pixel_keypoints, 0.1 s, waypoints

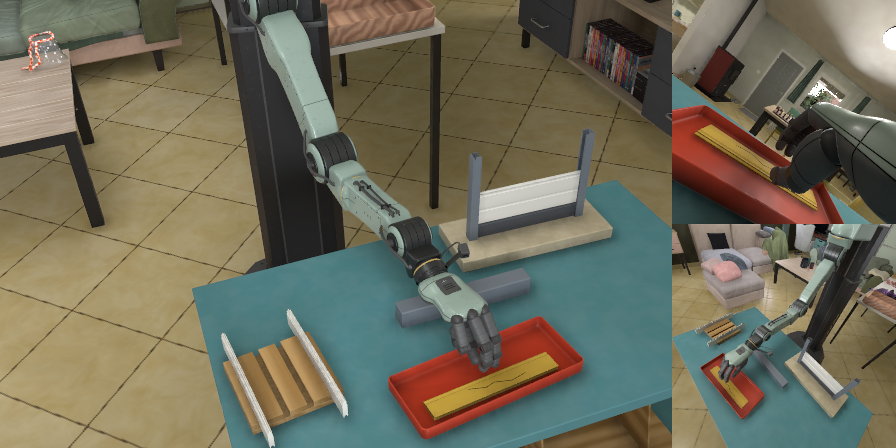R 261 240 1374, 28 95 10, 30 1 -95, 28, tips 20 32 149, 31 80 150, 9 80 150, -13 48 80. Camera 1900, -7 -79 -61

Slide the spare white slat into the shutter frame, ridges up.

R602598492613688496623698490t500500500i500500500m500500500r500500500
